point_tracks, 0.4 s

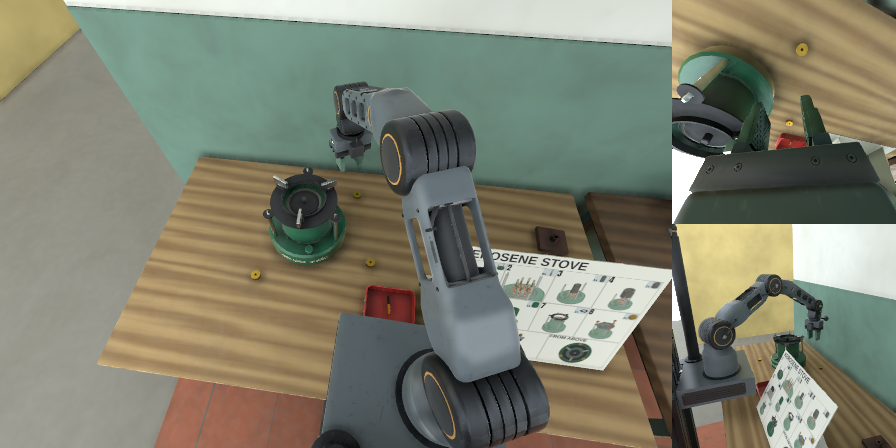R 36 -171 832, 0 53 85, 93 -32 20, 40. Base. Head 9 58. Camera 820, 0 -52 -85
0: (349.9, 124.4, 0.730)
1: (337.9, 163.1, 0.826)
2: (358.2, 157.0, 0.838)
base: (0.000, 0.000, 0.000)
head: (0.160, 1.019)

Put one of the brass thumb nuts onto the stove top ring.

0: (358.9, 144.9, 0.820)
1: (347.6, 178.2, 0.915)
2: (365.0, 171.3, 0.929)
